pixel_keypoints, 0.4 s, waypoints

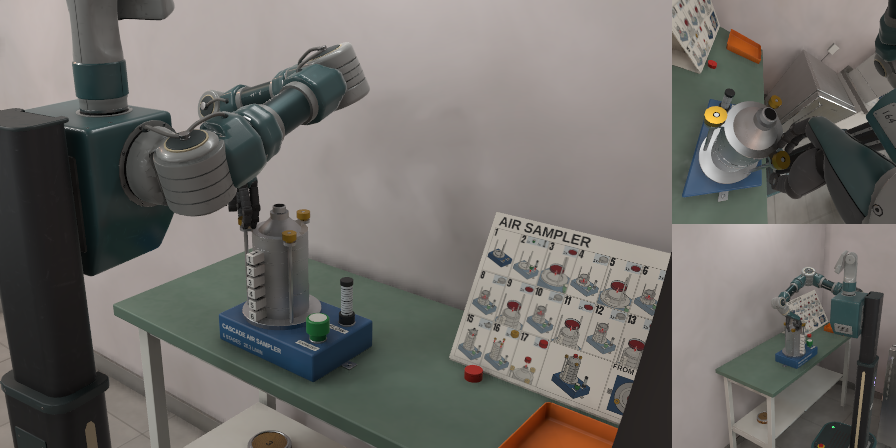R -177 -12 1502, 0 93 35, 35 33 -88, 38, tips 15 20 125, 23 73 126, 7 73 125, -10 40 66, -21 39 60. Base. Camera 772, -1 -94 -35

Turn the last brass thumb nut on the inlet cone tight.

R405401499394486490422491509t500500500i500500500m500500500r500500500l500500500 B500500500
